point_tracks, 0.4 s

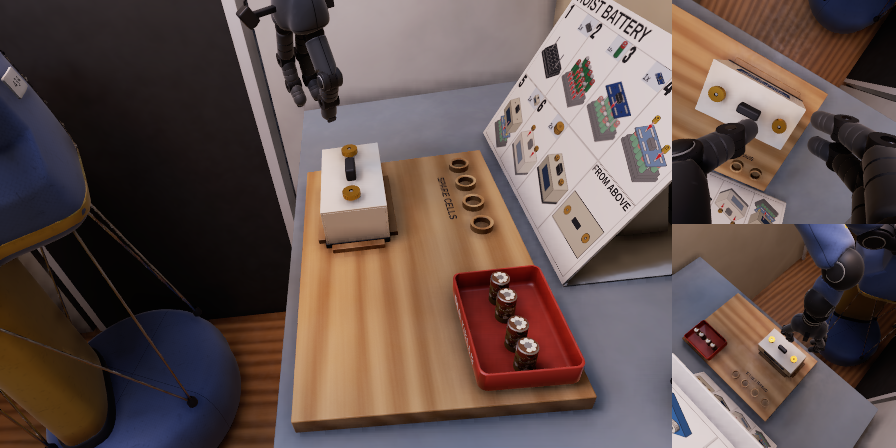R -29 -193 709, 16 75 64, -43 -53 73, 55, tips 0 -40 177, 15 38 178, -15 38 178. Base. Camera 515, -15 -76 -64
0: (299.8, 16.0, 0.632)
1: (326.3, 105.6, 0.682)
2: (306.5, 89.6, 0.736)
3: (0.000, -0.040, 0.177)
4: (0.015, 0.038, 0.178)
5: (-0.015, 0.038, 0.178)
base: (0.000, 0.000, 0.000)

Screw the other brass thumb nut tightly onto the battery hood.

0: (292.0, 9.8, 0.627)
1: (319.1, 101.4, 0.674)
2: (298.7, 84.7, 0.732)
3: (0.000, -0.042, 0.176)
4: (0.015, 0.040, 0.178)
5: (-0.015, 0.040, 0.178)
